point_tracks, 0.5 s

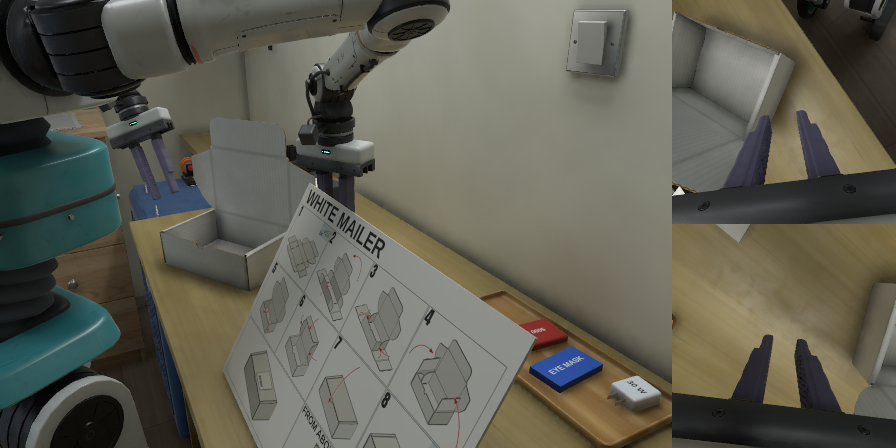R 2 15 951, 3 92 39, -82 -20 54, 28. L -370 -72 1164, 34 94 8, -93 33 14, 32. Base. Camera 494, -3 -92 -38
0: (334.1, 165.8, 0.904)
1: (347.2, 234.2, 0.938)
2: (325.2, 228.5, 0.963)
10: (143.0, 137.1, 1.155)
11: (153.0, 193.9, 1.168)
12: (174.3, 185.8, 1.161)
base: (0.000, 0.000, 0.000)

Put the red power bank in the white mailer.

0: (409.3, 187.7, 0.843)
1: (433.0, 264.7, 0.858)
2: (390.3, 247.2, 0.925)
10: (141.3, 140.4, 1.221)
11: (158.0, 185.6, 1.183)
12: (179.1, 174.7, 1.201)
